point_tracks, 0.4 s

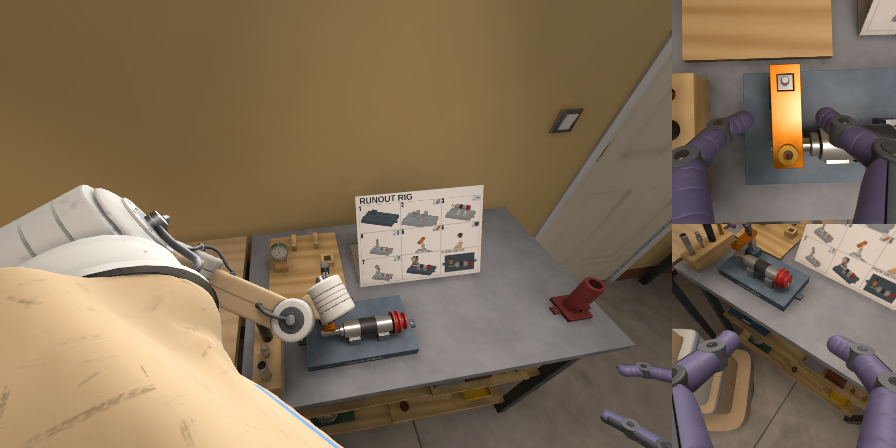R 404 240 397, -54 4 84, 74 -45 50, 71, tips 0 -45 146, 0 44 146. L -26 209 721, -7 32 94, 99 -11 11, 51, tips 0 34 146, 0 -33 146. Base. Head 47 43. Camera 1612, 0 -73 -68
0: (782.9, 447.3, 0.296)
1: (614.7, 419.8, 0.374)
2: (630.1, 370.5, 0.420)
3: (0.000, -0.045, 0.146)
4: (0.000, 0.044, 0.146)
10: (327.0, 302.2, 0.607)
11: (338.6, 303.0, 0.725)
12: (311.2, 307.1, 0.717)
13: (0.000, 0.034, 0.146)
14: (0.000, -0.033, 0.146)
base: (0.000, 0.000, 0.000)
head: (0.828, 0.745)

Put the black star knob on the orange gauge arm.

0: (782.7, 447.2, 0.295)
1: (614.4, 419.7, 0.374)
2: (629.8, 370.4, 0.419)
4: (0.000, 0.043, 0.146)
10: (303.4, 251.3, 0.626)
11: (319.6, 264.6, 0.739)
12: (291.5, 267.5, 0.732)
13: (0.000, 0.035, 0.146)
14: (0.000, -0.034, 0.146)
